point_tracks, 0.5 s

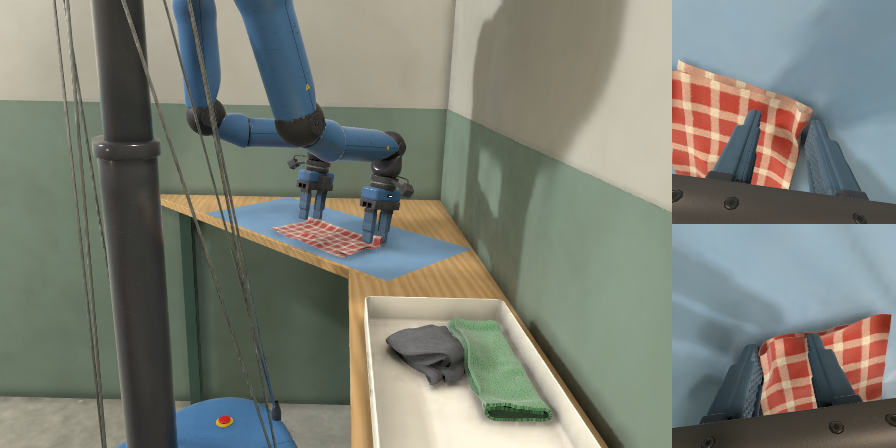R 95 33 1371, -15 98 15, -70 0 -71, 42. L -71 -26 1560, -15 98 15, 70 0 71, 42. Base. Camera 1241, 2 -96 -28
0: (381.6, 188.2, 1.354)
1: (381.7, 236.2, 1.394)
2: (365.2, 236.6, 1.349)
10: (316.0, 171.2, 1.542)
11: (317.8, 213.9, 1.582)
12: (301.5, 213.7, 1.538)
base: (0.000, 0.000, 0.000)

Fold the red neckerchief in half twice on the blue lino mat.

0: (377.2, 172.7, 1.330)
1: (383.5, 218.9, 1.384)
2: (366.5, 223.4, 1.342)
10: (311.0, 157.1, 1.518)
11: (319.0, 198.3, 1.573)
12: (302.4, 201.7, 1.531)
